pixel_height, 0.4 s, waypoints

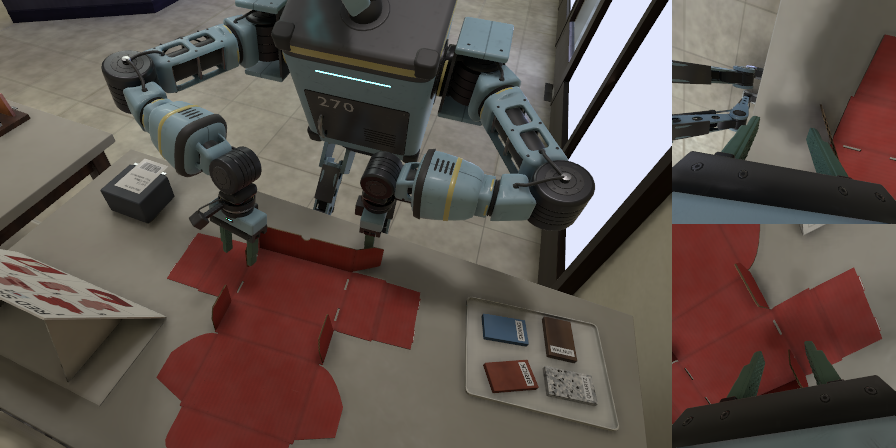R -178 689 509, -8 98 -17, -85 2 52, 56. L 119 721 599, 4 99 12, -29 12 -95, 66. Base. Camera 778, 3 76 65, 100 -4 0

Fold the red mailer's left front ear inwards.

R241262049499472505500 L372232058500500500500 B500500500
